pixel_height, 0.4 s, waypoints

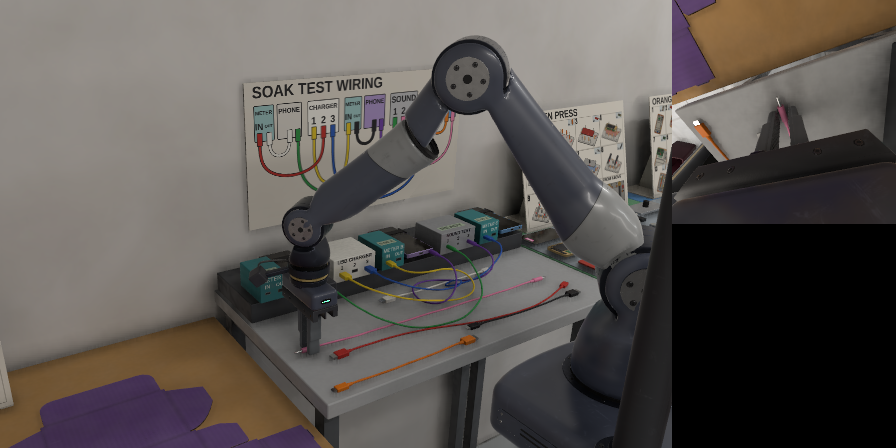R -40 576 945, 0 100 0, -51 0 86, 16. Base. Camera 591, 0 35 94, 100 -1 0

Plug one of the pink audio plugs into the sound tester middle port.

R309344011500500500484 B500500500
